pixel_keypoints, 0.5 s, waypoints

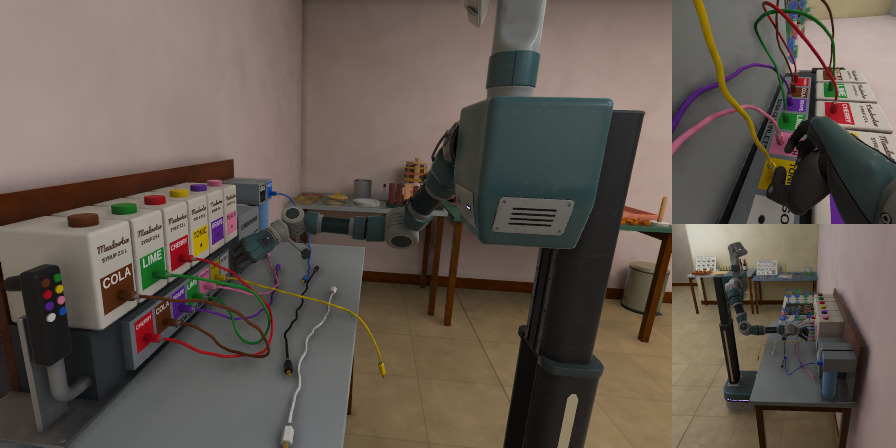R -287 131 1037, -78 59 20, -16 13 -98, 12, tips 21 29 104, 18 67 108, 6 45 64, -10 43 57, -22 42 51. Base. Camera 1290, 3 -97 -23

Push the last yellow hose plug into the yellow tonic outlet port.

R460500486443552491433551488t496493503i499505500m500499510r500497509l502497508 B500500500
